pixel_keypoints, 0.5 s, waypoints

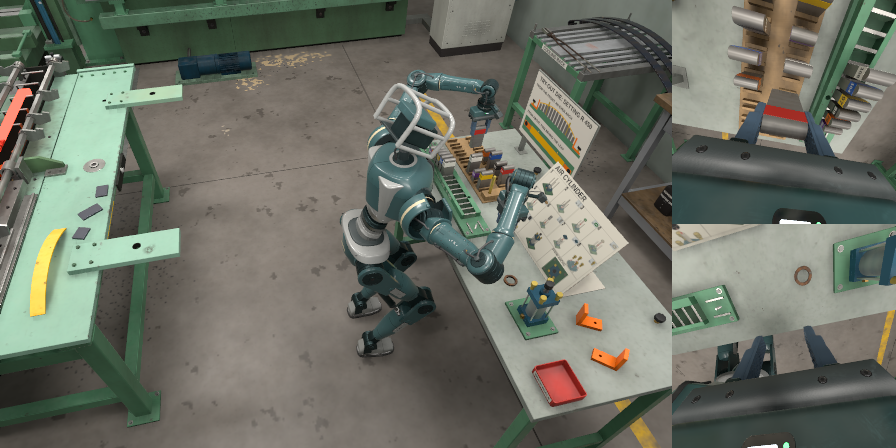R 571 7 1541, 0 69 73, 22 71 -67, 54. L 624 -404 1983, 2 68 73, -98 17 -13, 50. Base. Camera 2229, -1 -68 -73

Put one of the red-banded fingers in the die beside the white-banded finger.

R676463500661490500671513500 L628336437616375441629372440 B500500500
